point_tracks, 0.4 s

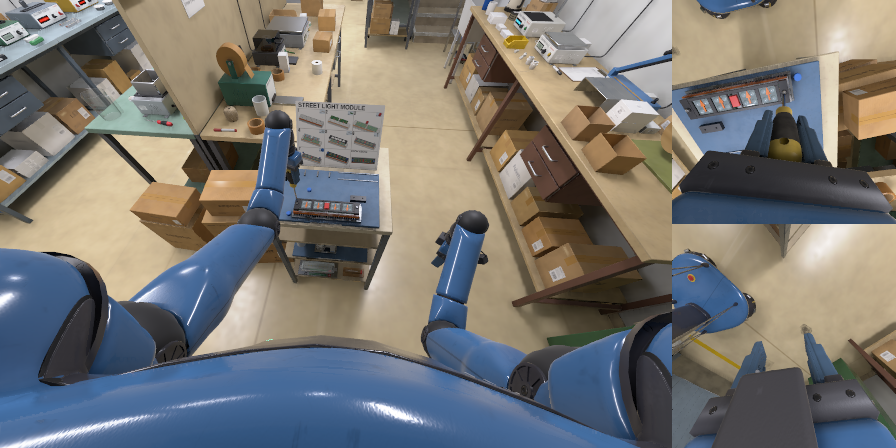R 376 119 809, 0 54 84, 64 -65 41, 56. L -167 -173 845, 0 54 84, -89 -38 24, 33. Base. Camera 845, 0 -54 -84
0: (454.1, 240.2, 0.707)
1: (434.5, 263.5, 0.793)
2: (443.9, 248.5, 0.825)
10: (284.6, 151.6, 0.744)
11: (284.8, 174.9, 0.851)
12: (296.6, 179.5, 0.839)
base: (0.000, 0.000, 0.000)

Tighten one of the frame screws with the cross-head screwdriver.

0: (454.3, 240.3, 0.707)
1: (434.6, 263.7, 0.793)
2: (444.0, 248.6, 0.824)
10: (284.1, 151.4, 0.743)
11: (287.6, 178.0, 0.841)
12: (292.7, 176.2, 0.846)
